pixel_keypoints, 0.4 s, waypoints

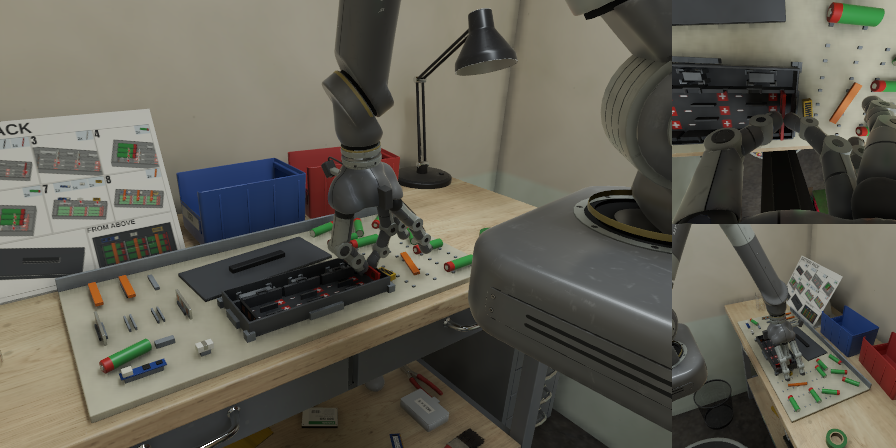R 52 58 832, 8 87 49, 84 -33 44, 0, tips 0 -14 176, 30 102 172, 0 9 178, -30 102 173. Base. Camera 436, 1 -92 -39

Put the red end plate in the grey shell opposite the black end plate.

R521460498525558499535550499t500505498i500501500m500493497r500500500 B500500500
